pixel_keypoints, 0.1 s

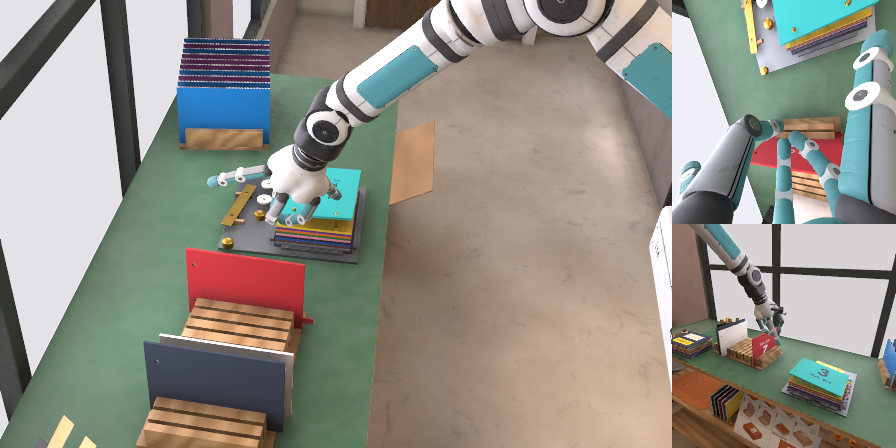R -98 -23 1469, -37 54 75, 16 84 -52, 12, tips 0 -14 147, 110 -35 132, 8 11 146, -8 12 147, -113 -36 129. Base. Camera 1076, 6 -79 -61

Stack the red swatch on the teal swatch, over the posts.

R438420476425487475425505474t500500500i503499496m500501500r500500500l500500500 B500500500
